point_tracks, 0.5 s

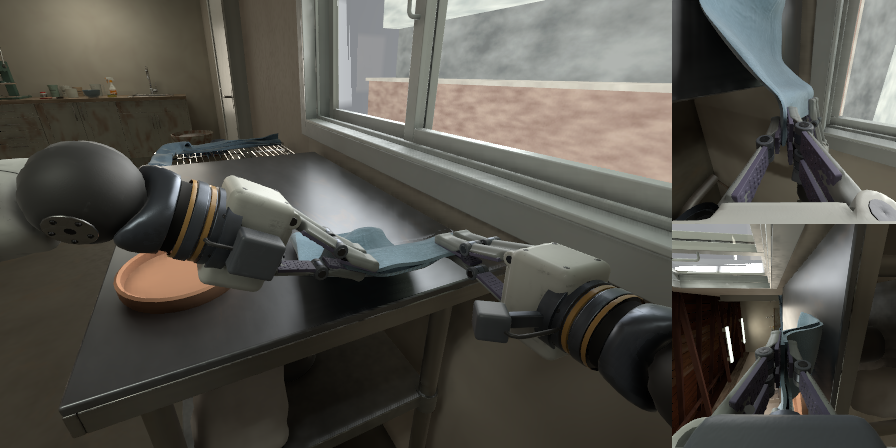R 147 29 386, -33 -30 90, 4 94 33, 6. L 17 41 339, 80 27 53, 42 -88 -20, 5. Head 21 25. Camera 285, 0 -90 -43
0: (549.4, 297.5, 0.279)
1: (458.0, 237.0, 0.382)
2: (456.1, 256.5, 0.390)
10: (242.8, 233.2, 0.275)
11: (356.5, 251.3, 0.336)
12: (346.1, 271.9, 0.341)
head: (0.360, 0.441)

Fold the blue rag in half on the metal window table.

0: (630.0, 165.0, 0.212)
1: (491.3, 144.4, 0.318)
2: (489.6, 165.0, 0.324)
10: (220.6, 109.8, 0.214)
11: (367.5, 150.3, 0.273)
12: (358.8, 172.4, 0.277)
